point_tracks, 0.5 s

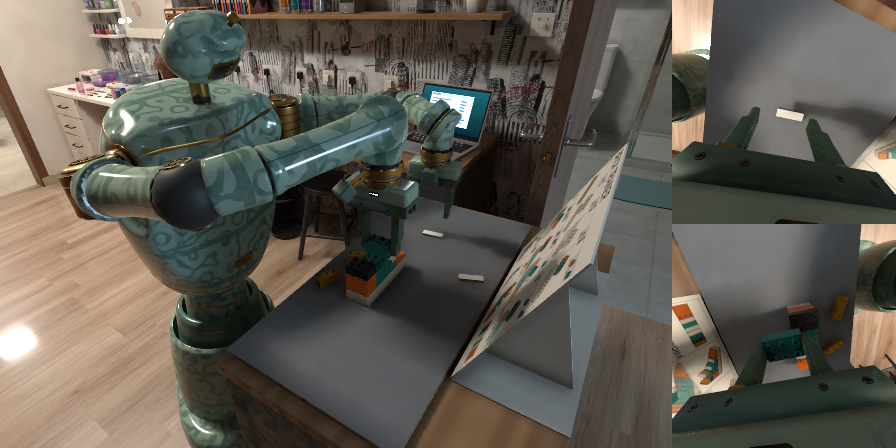R 78 34 711, 5 86 51, -84 -24 49, 47. L 224 -35 959, 4 85 52, 88 22 -42, 66. Base. Camera 544, -5 -86 -51
0: (380.2, 179.6, 0.650)
1: (397.0, 247.5, 0.695)
2: (362.9, 237.4, 0.727)
10: (434.4, 160.6, 0.897)
11: (447.8, 211.9, 0.941)
12: (412.3, 204.5, 0.977)
base: (0.000, 0.000, 0.000)

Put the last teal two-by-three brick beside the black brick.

0: (370.9, 192.1, 0.709)
1: (384.0, 253.3, 0.756)
2: (358.1, 244.5, 0.785)
10: (434.5, 160.6, 0.897)
11: (447.9, 211.9, 0.941)
12: (412.4, 204.4, 0.977)
